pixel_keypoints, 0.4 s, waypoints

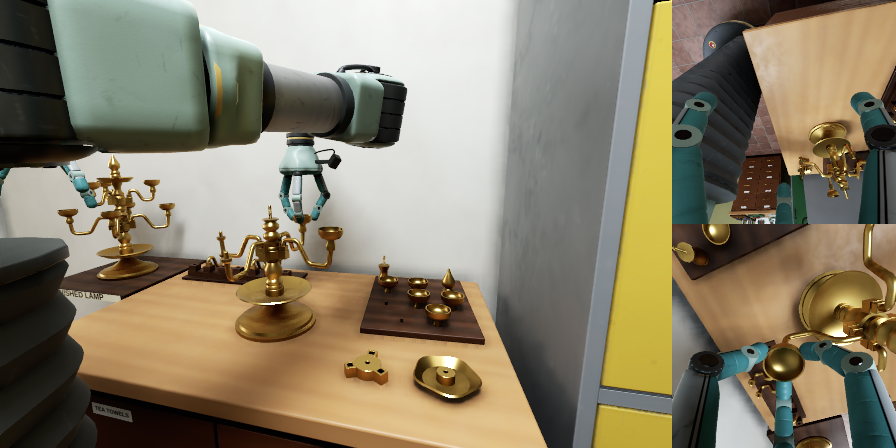R -75 -19 707, 1 99 15, -90 7 -42, 37, tips 0 -27 146, 23 13 146, -23 13 146. L -482 -43 551, 30 95 4, -7 -2 100, 142, tips 0 82 147, 71 -41 147, -71 -41 147. Base. Camera 1198, -2 -98 -18

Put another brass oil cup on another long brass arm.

R464404501477484498454487502t500498500i501500500m500500500 L199362500 B500500500
